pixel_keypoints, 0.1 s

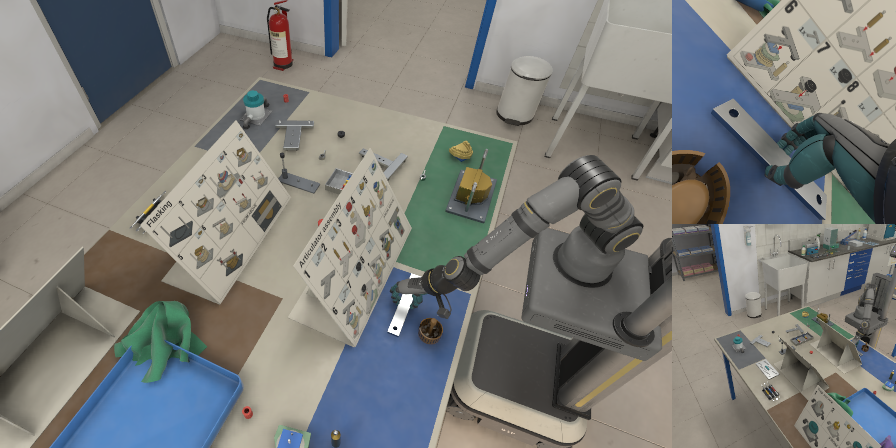R 183 209 1148, 0 64 77, -92 -31 26, 25, tips 13 22 104, 17 59 105, 4 59 105. Base. Camera 1032, -1 -64 -77

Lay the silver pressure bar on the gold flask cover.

R576566469575607473564601470t502521493i500488497m500493498 B500500500
